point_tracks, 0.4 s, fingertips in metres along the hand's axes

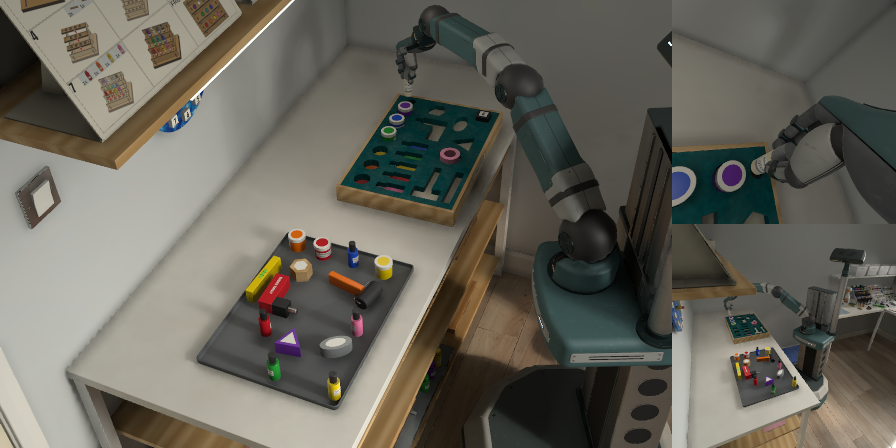R 191 -395 2251, 6 76 65, -41 -57 71, 15, tips 16 31 124, 21 61 125, 4 60 126. Base. Camera 1338, -6 -75 -66
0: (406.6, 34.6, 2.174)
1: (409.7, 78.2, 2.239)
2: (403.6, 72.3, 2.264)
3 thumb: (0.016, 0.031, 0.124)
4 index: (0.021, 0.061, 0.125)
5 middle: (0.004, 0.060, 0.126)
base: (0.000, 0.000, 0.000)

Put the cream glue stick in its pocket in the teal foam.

0: (409.6, 40.4, 2.201)
1: (411.3, 81.9, 2.272)
2: (407.9, 78.4, 2.286)
3 thumb: (0.016, 0.037, 0.122)
4 index: (0.021, 0.057, 0.124)
5 middle: (0.005, 0.057, 0.124)
base: (0.000, 0.000, 0.001)
